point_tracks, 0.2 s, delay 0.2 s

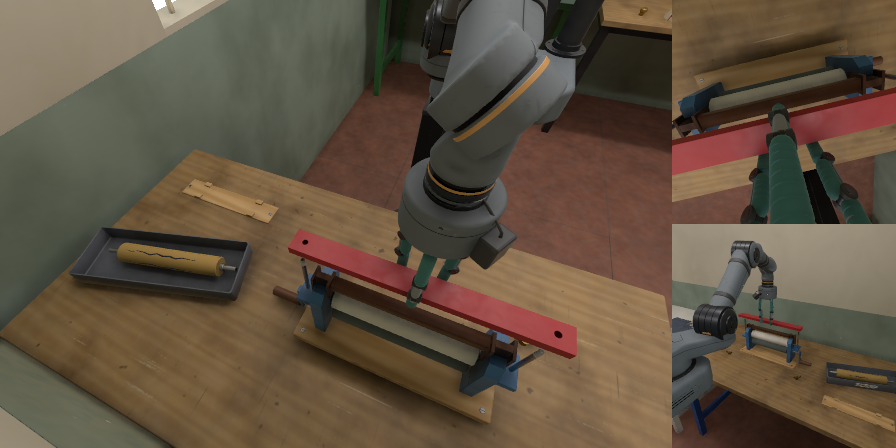R 125 82 476, 3 60 80, -99 10 -4, 57. Base. Camera 690, -2 -60 -80
0: (436.7, 231.1, 0.380)
1: (443.7, 274.9, 0.477)
2: (393.1, 280.4, 0.474)
base: (0.000, 0.000, 0.000)

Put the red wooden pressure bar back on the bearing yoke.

0: (431.6, 242.0, 0.379)
1: (436.0, 284.8, 0.476)
2: (391.4, 289.5, 0.472)
